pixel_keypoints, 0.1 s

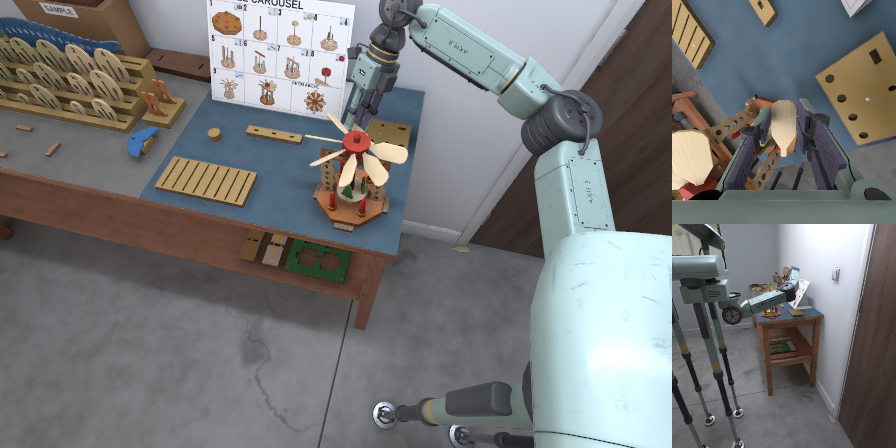R 47 -241 797, -30 66 68, 72 -31 62, 33. Base. Camera 1541, 0 -51 -86

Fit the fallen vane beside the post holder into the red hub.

R546269488514341490528342484 B500500500
